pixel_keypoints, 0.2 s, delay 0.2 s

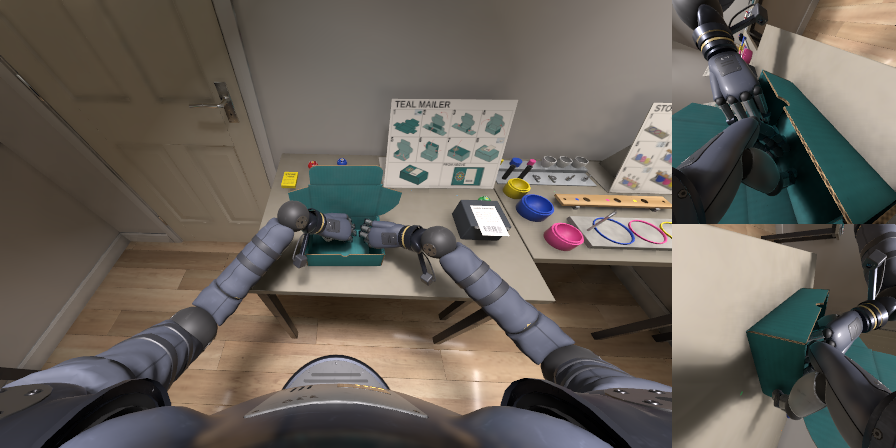R 124 26 695, -1 -22 97, -99 14 2, 23, tips 15 31 123, 20 68 124, 4 68 124, -12 67 122, -28 69 109. L 8 44 704, 1 22 98, -100 -4 2, 26, tips 15 -26 124, 21 -68 125, 4 -67 126, -13 -68 122, -27 -69 109. Base. Head 0 53. Camera 606, 0 -61 -80

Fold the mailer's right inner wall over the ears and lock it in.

R554528503543511504537511499t502512497i500489498m500494500r500497500l500497500 L502512514493522511511523511t500500500i502484502m500499500l500501500 B500500500 E501500
